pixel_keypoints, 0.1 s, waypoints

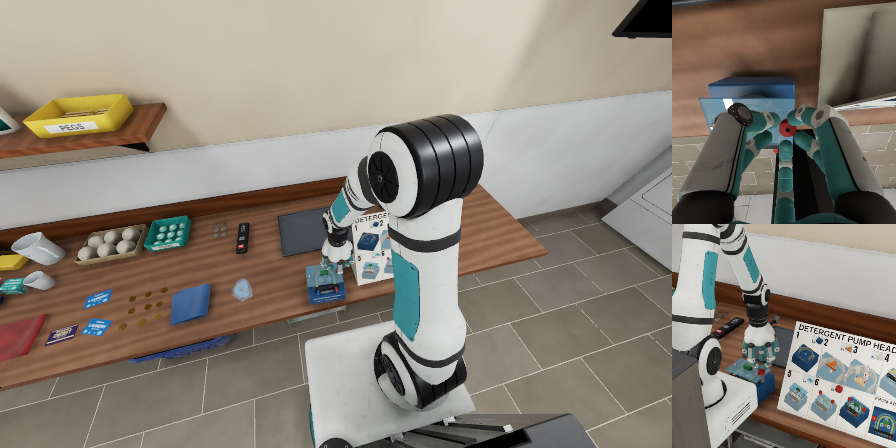R 4 150 843, 0 64 76, 71 54 -45, 28, tips 0 -22 144, 21 -9 146, 12 18 145, -11 19 146, -22 -8 146. Base. Camera 881, 0 -65 -76

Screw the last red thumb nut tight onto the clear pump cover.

R487497566482522555496530563t500497502i503500501m502502501r496502501l498500500 B500500500
